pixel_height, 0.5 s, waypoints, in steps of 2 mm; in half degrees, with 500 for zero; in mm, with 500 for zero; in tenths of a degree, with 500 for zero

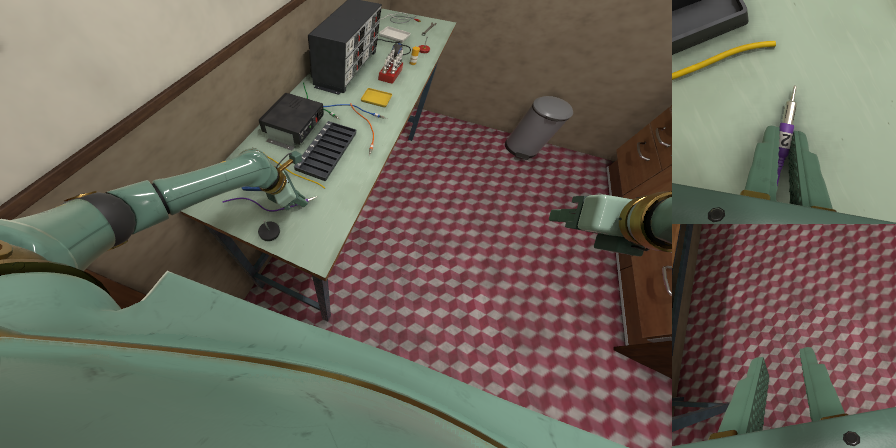R 401 366 233, 12 82 56, 97 1 -23, 28. L -102 616 453, 43 88 20, 43 -1 -90, 10. Base. Camera 1431, 0 86 52, 100 0 0

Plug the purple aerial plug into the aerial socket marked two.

R568217532500500500500 L300192426499499500490 B500500500
